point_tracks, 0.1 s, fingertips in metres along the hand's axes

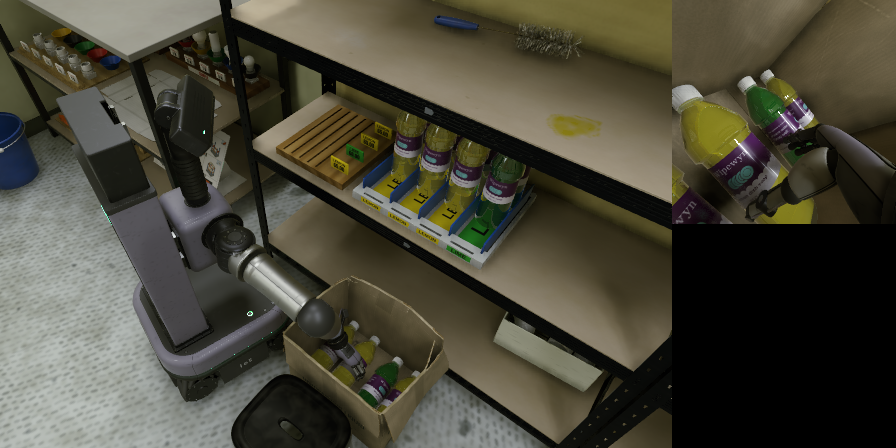R 47 448 1520, -7 64 77, 76 53 -37, 81, tips 12 -8 104, 17 87 105, 3 87 105, -10 87 102. Base. Camera 1521, 0 -67 -74
0: (353.2, 346.7, 1.428)
1: (337.6, 353.3, 1.538)
2: (361.9, 373.3, 1.501)
3 thumb: (0.012, -0.008, 0.104)
4 index: (0.017, 0.087, 0.105)
5 middle: (0.003, 0.087, 0.105)
6 ring: (-0.010, 0.087, 0.102)
base: (0.000, 0.000, 0.000)

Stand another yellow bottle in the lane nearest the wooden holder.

0: (353.3, 347.3, 1.429)
1: (338.3, 354.1, 1.540)
2: (362.6, 374.0, 1.501)
3 thumb: (0.013, -0.008, 0.104)
4 index: (0.017, 0.086, 0.105)
